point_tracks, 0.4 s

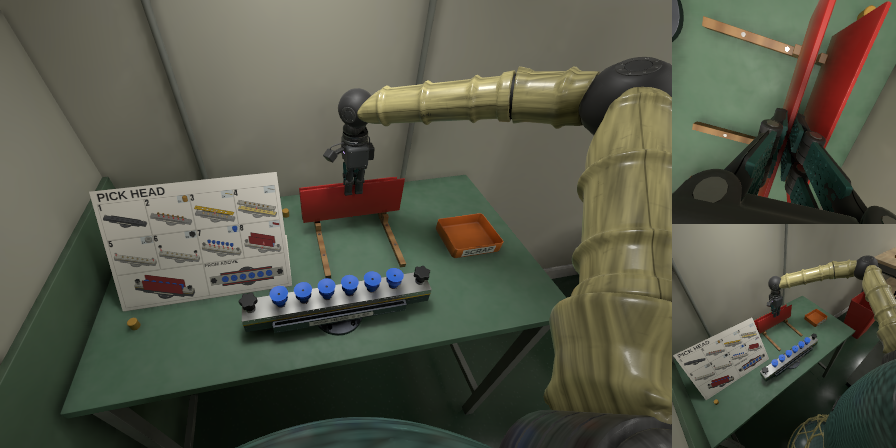R 48 -103 921, 0 72 69, -19 -68 71, 6. Base. Head -22 44. Camera 1575, 0 -72 -70
0: (353.7, 149.0, 0.838)
1: (352.9, 189.1, 0.912)
2: (350.9, 183.7, 0.930)
base: (0.000, 0.000, 0.000)
head: (-0.384, 0.768)

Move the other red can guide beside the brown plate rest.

0: (353.5, 151.8, 0.843)
1: (352.6, 190.9, 0.919)
2: (351.0, 186.6, 0.933)
